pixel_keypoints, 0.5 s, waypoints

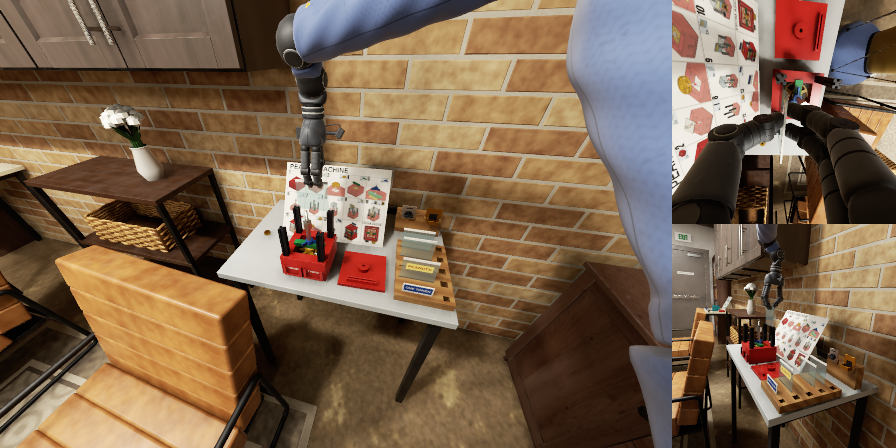R -63 -135 696, -1 85 53, -21 51 -83, 0, tips 0 -10 176, 15 10 178, -15 9 178. Base. Head 4 37. Camera 586, -1 -80 -60

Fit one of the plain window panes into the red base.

R477378505481434510478440499t500519490i500484493m500484493 B500500500
